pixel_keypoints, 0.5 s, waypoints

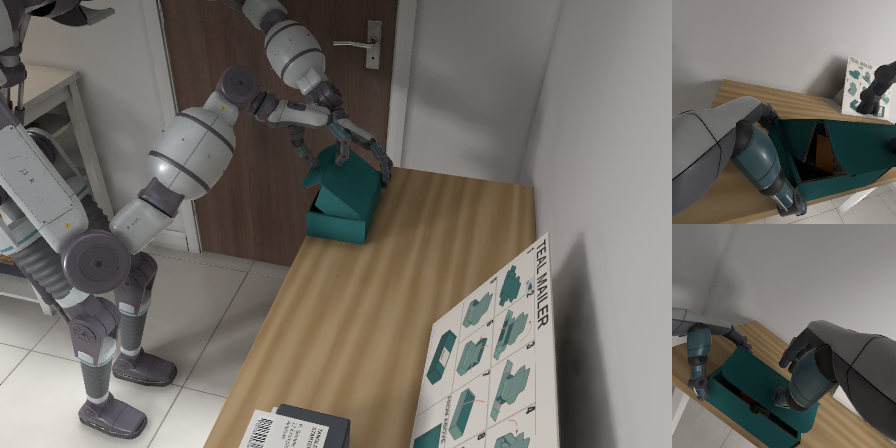R -22 -152 1256, 34 76 55, 94 -23 -26, 39, tips 21 28 153, 29 88 154, 6 88 154. L 48 -117 1401, -13 97 -21, -97 -8 24, 119, tips 21 17 149, 30 -139 147, 6 -133 153. Base. Camera 1593, 2 -80 -60

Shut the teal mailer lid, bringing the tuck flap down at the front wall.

R481348508490420507511411508t500500500m500499500 L523365500493428499543433501t500487503i498508503m501509502
